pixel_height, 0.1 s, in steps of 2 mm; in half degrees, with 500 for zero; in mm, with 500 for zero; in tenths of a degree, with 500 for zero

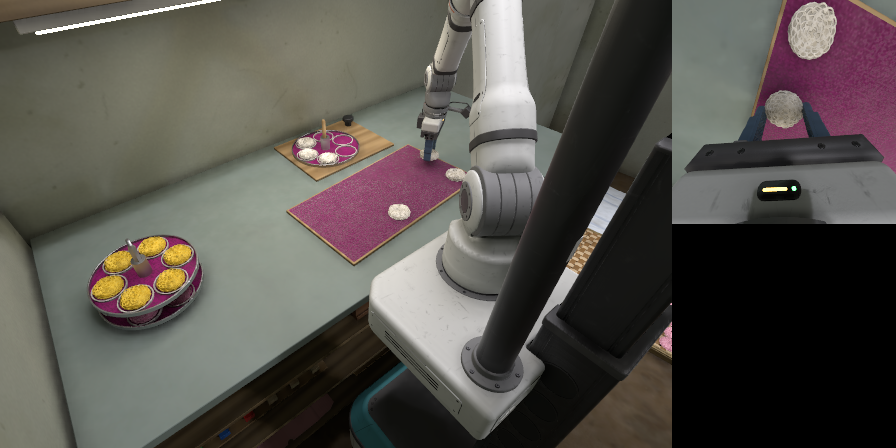R 259 618 1006, 0 100 1, -39 1 -92, 52. Base. Camera 1469, -3 67 74, 100 4 0

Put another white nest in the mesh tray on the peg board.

R416141432499509501497
